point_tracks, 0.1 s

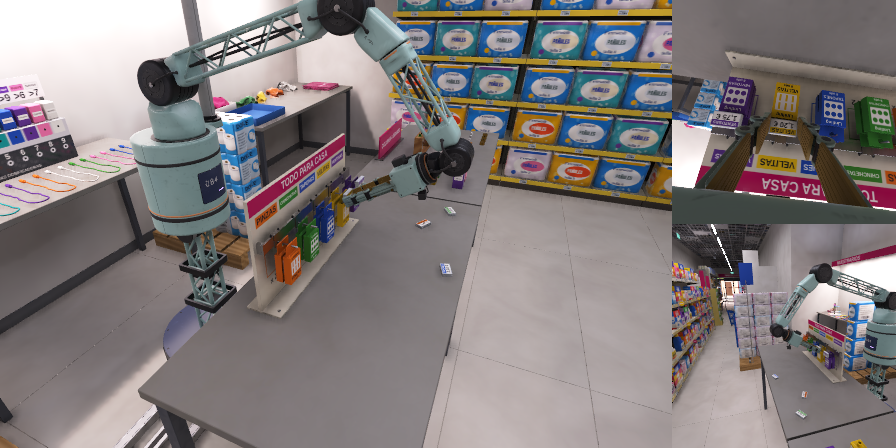R 60 -89 1213, -78 27 56, -41 46 -79, 53. Base. Camera 1574, -1 -87 -50
0: (386.1, 182.8, 1.146)
1: (357.9, 190.7, 1.242)
2: (349.5, 199.9, 1.184)
base: (0.000, 0.000, 0.000)

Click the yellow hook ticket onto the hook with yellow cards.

0: (385.5, 182.7, 1.147)
1: (356.8, 191.1, 1.239)
2: (349.5, 199.1, 1.189)
